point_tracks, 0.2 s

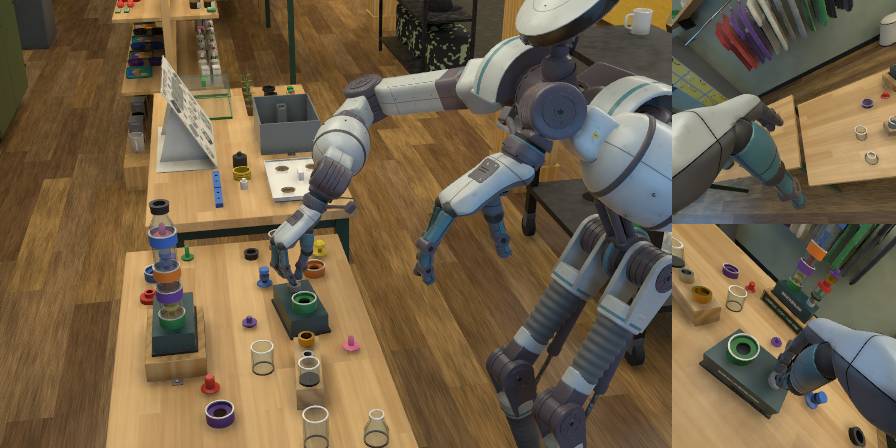R -102 121 2042, 1 89 45, -88 23 -42, 0, tips 21 48 154, 34 69 155, 9 65 155. L 194 51 1267, 0 89 45, 90 -20 39, 119, tips 22 14 152, 30 -130 154, 6 -130 154. Base. Camera 1123, -1 -89 -45
0: (291.5, 229.0, 1.987)
1: (296.9, 271.8, 2.046)
2: (289.5, 273.9, 2.037)
3: (0.021, 0.048, 0.154)
4: (0.034, 0.069, 0.155)
5: (0.009, 0.065, 0.155)
10: (469.1, 183.9, 1.213)
11: (501.8, 247.2, 1.293)
12: (424.1, 266.8, 1.240)
13: (0.022, 0.014, 0.152)
14: (0.030, -0.130, 0.154)
15: (0.006, -0.130, 0.154)
base: (0.000, 0.000, 0.000)

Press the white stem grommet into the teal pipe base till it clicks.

0: (291.6, 231.1, 1.990)
1: (297.0, 273.8, 2.048)
2: (289.6, 275.9, 2.040)
3: (0.021, 0.052, 0.153)
4: (0.034, 0.065, 0.155)
5: (0.009, 0.064, 0.154)
